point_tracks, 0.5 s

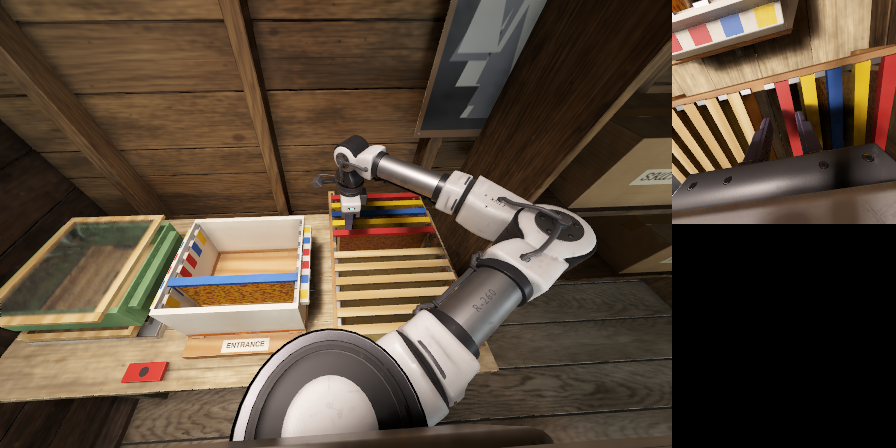R 35 -10 668, 0 66 75, -5 -75 66, 32. Base. Camera 732, 0 -66 -76
0: (348.6, 188.7, 0.578)
1: (347.3, 226.4, 0.651)
2: (345.9, 213.4, 0.686)
base: (0.000, 0.000, 0.000)

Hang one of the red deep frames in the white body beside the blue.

0: (351.8, 187.9, 0.583)
1: (350.3, 225.4, 0.656)
2: (348.8, 212.4, 0.691)
